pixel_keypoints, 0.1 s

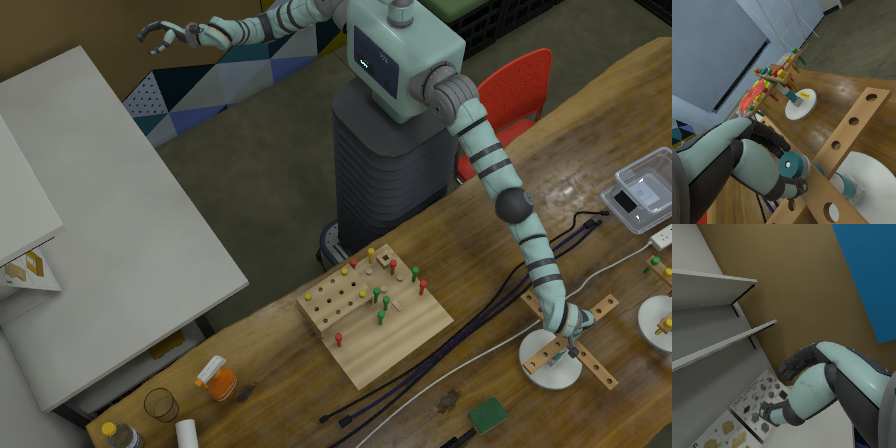R -516 -490 1718, -80 60 -6, -59 -76 28, 42, tips 13 12 104, 18 67 105, 3 67 105. L 618 275 1628, 3 50 87, -89 40 -20, 39, tips 13 -14 104, 17 -65 105, 3 -65 106. Base. Camera 1809, -3 -50 -87

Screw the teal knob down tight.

R347194500318244499305218501i500500500m500500500 L751631500728663500744651499t500495500i500503500m500504499 B500500500
